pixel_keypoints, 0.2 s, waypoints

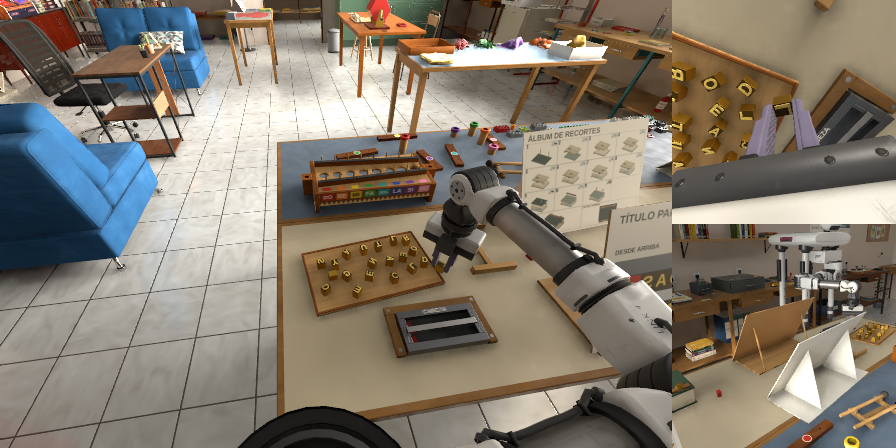R 250 93 670, 0 72 69, 77 44 -46, 20. Base. Head -8 43. Camera 601, 0 -73 -69

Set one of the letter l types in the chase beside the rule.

R628513458608564458616573468 B500500500
